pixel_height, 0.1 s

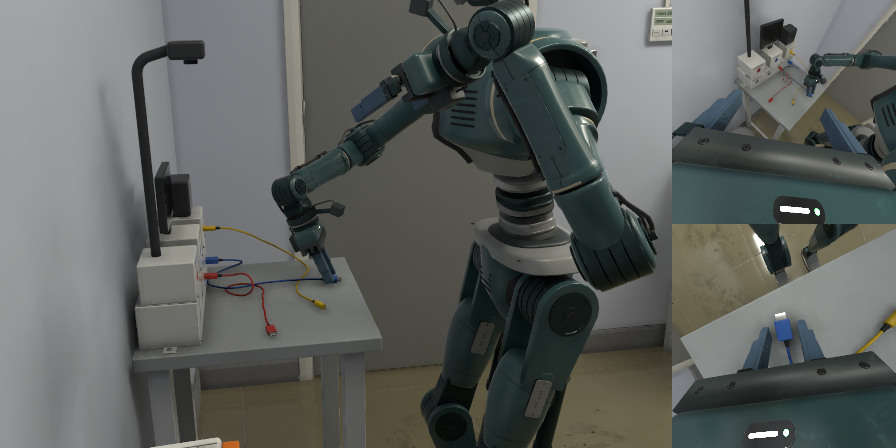R -29 557 1445, 38 92 -3, -7 -1 -100, 37. L 74 129 984, -57 50 65, 74 -3 67, 110. Base. Camera 576, -1 29 96, 100 2 0

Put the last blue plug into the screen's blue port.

R328275014500500500500 L390105447 B500500500
